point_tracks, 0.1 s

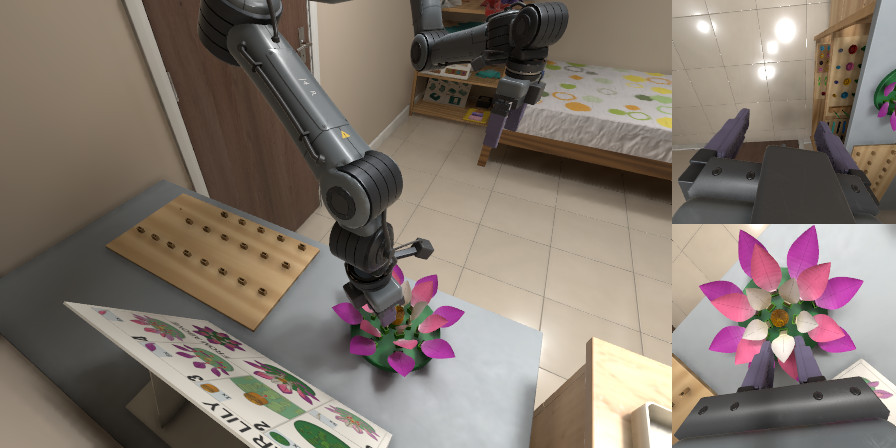R 81 154 594, 23 64 74, 48 58 -65, 31. L 369 -203 735, 2 74 67, -70 49 -52, 94. Base. Camera 1421, -2 -74 -67
0: (370.1, 273.8, 0.505)
1: (372.1, 298.4, 0.610)
2: (388.3, 319.7, 0.577)
10: (520.0, 75.5, 0.655)
11: (488.9, 140.8, 0.706)
12: (511.5, 123.1, 0.765)
base: (0.000, 0.000, 0.000)

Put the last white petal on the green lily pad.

0: (370.2, 274.7, 0.506)
1: (372.5, 299.2, 0.611)
2: (388.0, 319.8, 0.579)
10: (519.9, 75.7, 0.655)
11: (488.9, 140.9, 0.706)
12: (511.5, 123.2, 0.765)
